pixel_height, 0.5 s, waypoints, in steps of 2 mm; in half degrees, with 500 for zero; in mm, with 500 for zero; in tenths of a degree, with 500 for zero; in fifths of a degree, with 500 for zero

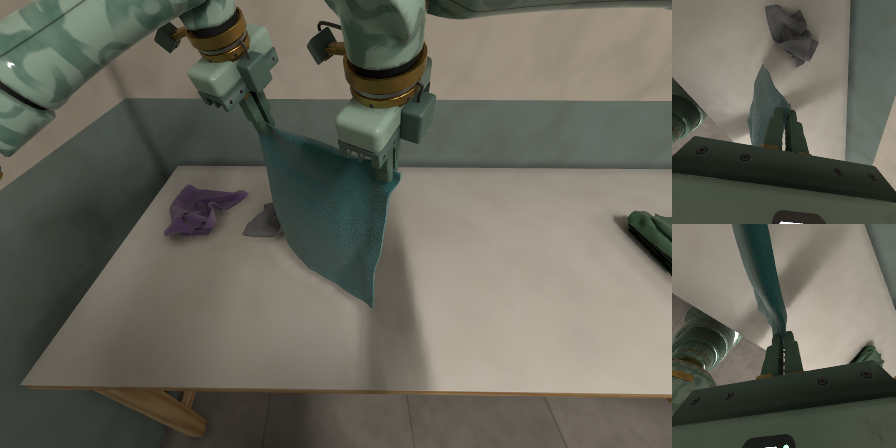R 66 210 310, 17 94 28, 54 -33 78, 4. L -116 208 438, 17 94 29, 52 -33 79, 6. Base. Head 0 45. Camera 1413, 0 71 71, 100 0 0

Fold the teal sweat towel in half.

R401144602513464495498 L264123601513464495501 B500500500 E500501
